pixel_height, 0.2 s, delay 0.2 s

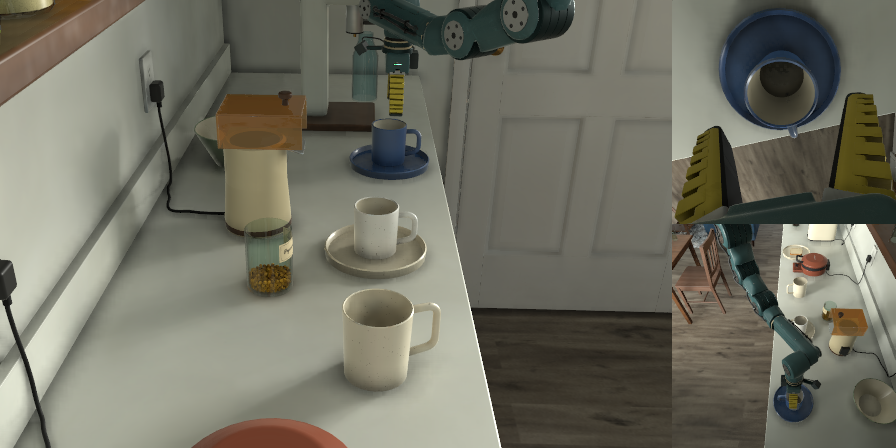R 138 551 1668, -1 100 1, 2 -1 100, 92. Camera 691, 0 46 89, 100 -1 0

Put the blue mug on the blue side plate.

R403088183499500500500
